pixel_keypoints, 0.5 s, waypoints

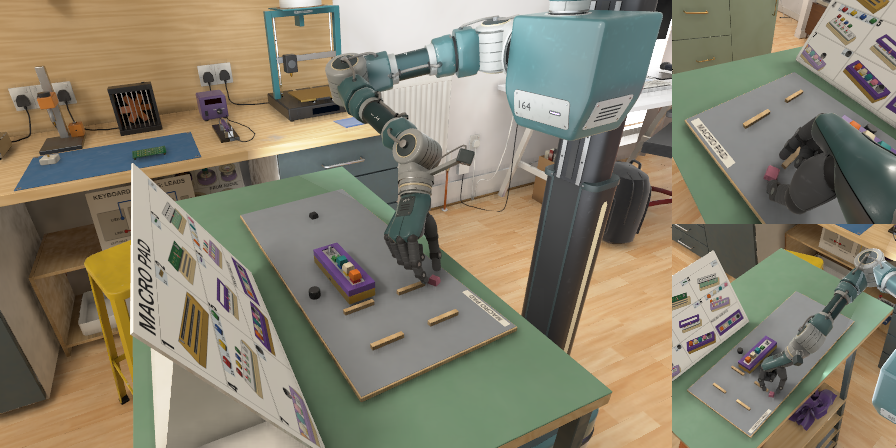R 167 83 786, 36 91 22, -63 41 -67, 16, tips 15 25 124, 15 69 125, 6 43 74, -10 40 66, -21 39 60. Base. Camera 501, -6 -87 -49

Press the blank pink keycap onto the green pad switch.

R572484504598569501590582506t500504500i500496500m500500500r500500499l500500500 B500501500
